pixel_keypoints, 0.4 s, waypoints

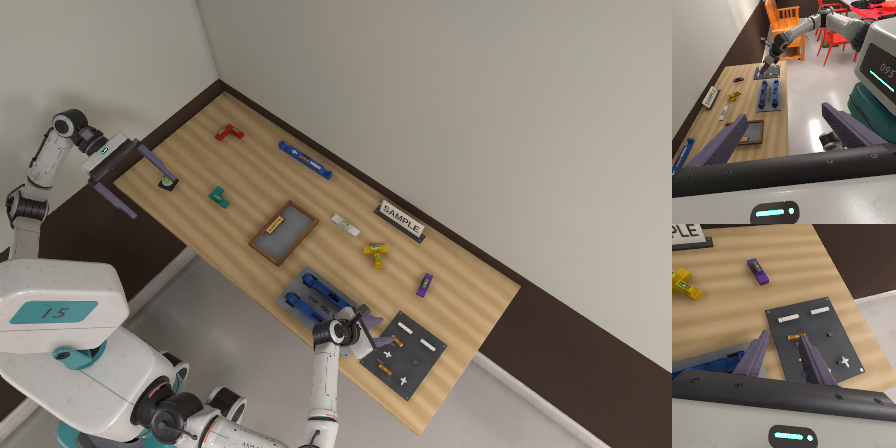R 134 301 1397, 59 14 79, 44 77 -46, 51. L -474 -75 1276, 71 68 20, -57 72 -40, 128. Base. Camera 1439, -2 -48 -88

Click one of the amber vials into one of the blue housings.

R544675493551651498569679503 L280408501 B500500500
